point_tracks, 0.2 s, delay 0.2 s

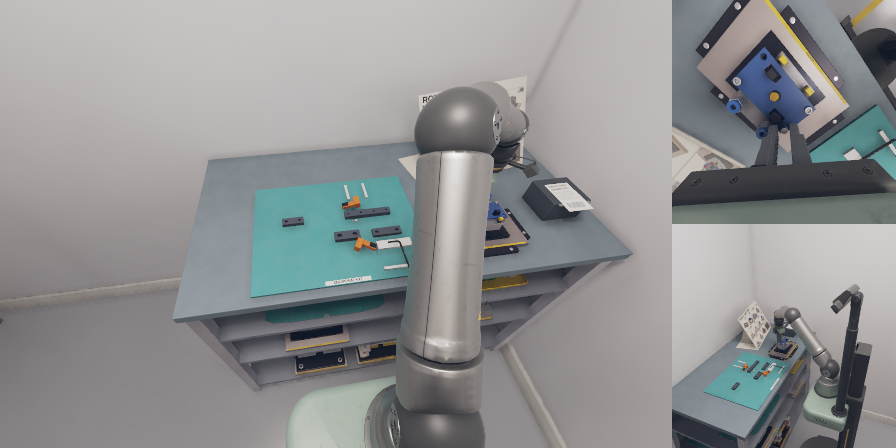R 375 -64 790, 0 66 75, -48 66 -58, 15. Base. Head -9 49. Camera 661, 0 -66 -75
0: (488.0, 164.7, 0.700)
1: (471.7, 196.1, 0.800)
2: (469.2, 203.8, 0.780)
base: (0.000, 0.000, 0.000)
head: (-0.152, 0.850)

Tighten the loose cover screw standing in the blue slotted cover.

0: (489.5, 160.9, 0.692)
1: (468.3, 192.7, 0.793)
2: (475.1, 201.3, 0.771)
head: (-0.154, 0.849)
